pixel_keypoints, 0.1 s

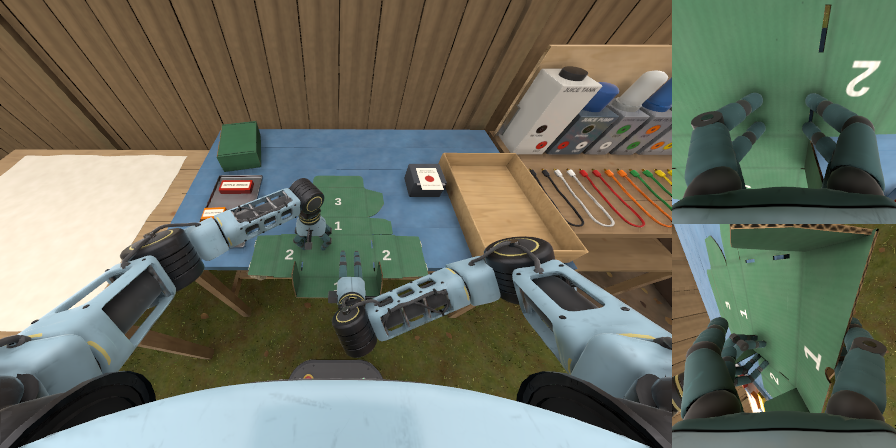R 37 149 623, 1 -19 98, -1 98 19, 112, tips 19 -66 131, 19 67 131, -19 68 130, -19 -66 132. L -72 59 730, 0 58 81, -100 -1 1, 44, tips 19 30 131, 19 -30 131, -19 -30 131, -19 30 131. Base. Head 0 54. Camera 1445, 0 -58 -81

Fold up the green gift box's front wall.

R514585487513529507511599478t500500500i500499500m500498501r500500500 L474496511466527509488528509t500498501i500496501m500498501r500500501 B500500500 E500500
